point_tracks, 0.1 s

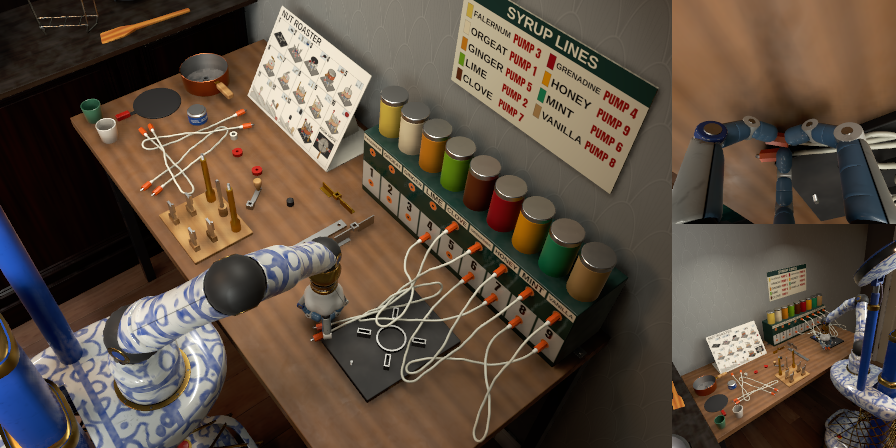R -26 228 1535, 0 66 75, 91 30 -27, 16, tips 0 -17 131, 9 5 130, -18 11 130. Base. Camera 1324, 0 -65 -76
0: (323.1, 291.4, 1.444)
1: (316.9, 319.1, 1.539)
2: (331.0, 324.4, 1.530)
3: (0.000, -0.017, 0.131)
4: (0.009, 0.005, 0.130)
5: (-0.018, 0.011, 0.130)
base: (0.000, 0.000, 0.000)

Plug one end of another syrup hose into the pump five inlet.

0: (322.9, 290.8, 1.441)
1: (317.3, 318.4, 1.536)
2: (330.0, 323.2, 1.528)
3: (0.000, -0.015, 0.131)
4: (0.007, 0.004, 0.130)
5: (-0.016, 0.010, 0.130)
